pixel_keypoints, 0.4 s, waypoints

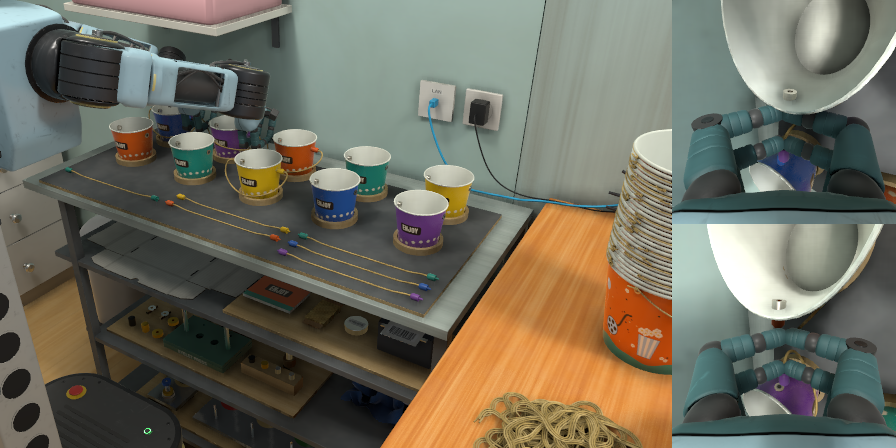R -178 -210 1638, 30 52 80, -39 83 -40, 0, tips 19 -4 110, 19 7 111, -19 7 110, -19 -7 110. L -337 -267 1719, 24 47 85, -39 85 -36, 0, tips 19 4 110, 19 -7 111, -19 -7 110, -19 7 110. Base. Camera 707, 1 -87 -50

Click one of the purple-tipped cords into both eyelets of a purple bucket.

R410326504431368504428377504t500505497i500493495m500495497r500505497 L354305502372353502376344502t500495496i500507495m500506496r500495497 B500500500
